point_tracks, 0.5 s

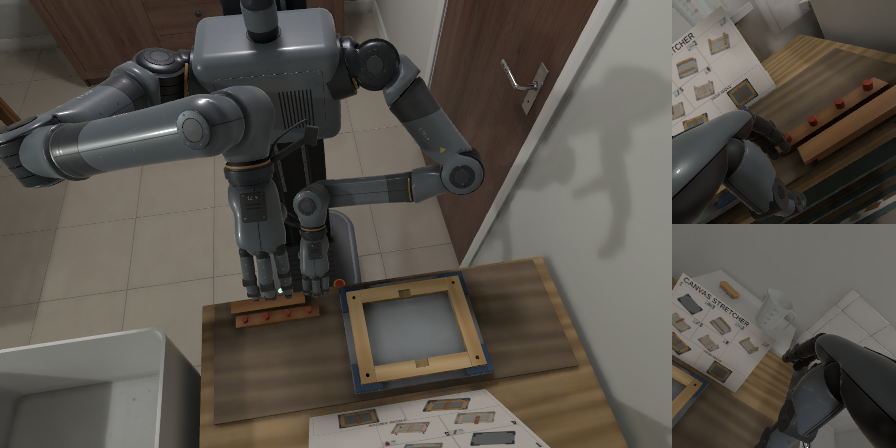R -90 50 646, 3 52 85, 10 85 -52, 96, tips 17 -13 122, 29 106 123, 6 107 125, -18 107 121. L -70 143 1085, -6 55 84, -16 -83 53, 52, tips 17 -13 124, 27 -81 125, 6 -81 125, -16 -81 121. Base. Camera 1065, -3 -52 -85
0: (263.6, 213.5, 0.543)
1: (275.9, 223.5, 0.676)
2: (278.1, 290.3, 0.616)
3: (0.017, -0.013, 0.122)
4: (0.029, 0.106, 0.123)
5: (0.006, 0.107, 0.125)
6: (-0.018, 0.107, 0.121)
10: (308.5, 255.8, 0.985)
11: (306.5, 265.7, 1.104)
12: (309.9, 290.6, 1.066)
13: (0.017, -0.013, 0.124)
14: (0.027, -0.081, 0.125)
15: (0.006, -0.081, 0.125)
16: (-0.016, -0.081, 0.121)
base: (0.000, 0.000, 0.000)

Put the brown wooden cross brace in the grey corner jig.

0: (263.8, 213.2, 0.543)
1: (276.1, 223.3, 0.676)
2: (278.3, 290.1, 0.616)
10: (309.2, 261.9, 1.010)
11: (307.1, 270.8, 1.130)
12: (310.4, 295.4, 1.092)
15: (0.006, -0.082, 0.125)
